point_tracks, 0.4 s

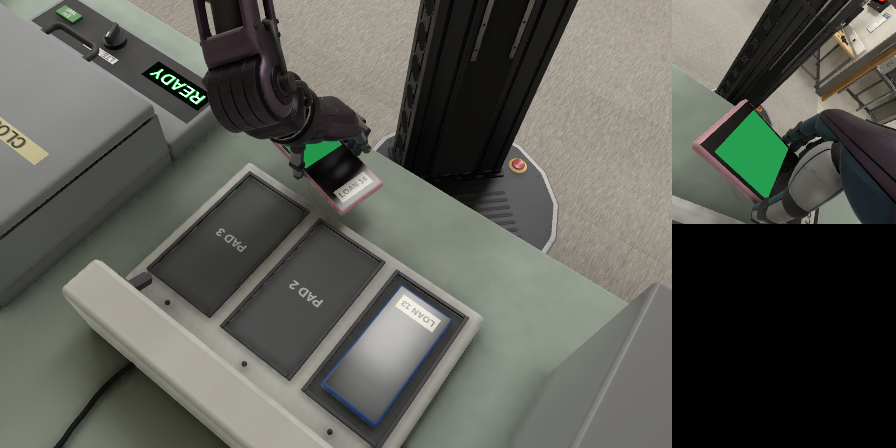R -17 -86 723, -1 55 84, 74 -56 37, 67, tips 13 1 105, 17 82 106, 3 81 106, -11 76 102, -23 80 90. Camera 644, 4 -52 -85
0: (320.8, 81.2, 0.623)
1: (294.6, 172.1, 0.707)
2: (347.3, 136.0, 0.740)
3: (0.013, 0.001, 0.105)
4: (0.017, 0.082, 0.106)
5: (0.003, 0.081, 0.106)
6: (-0.011, 0.076, 0.102)
7: (-0.023, 0.080, 0.090)

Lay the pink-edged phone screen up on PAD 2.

0: (317.1, 94.9, 0.609)
1: (292.8, 180.7, 0.697)
2: (345.2, 158.0, 0.717)
3: (0.013, 0.021, 0.104)
4: (0.017, 0.074, 0.108)
5: (0.004, 0.069, 0.105)
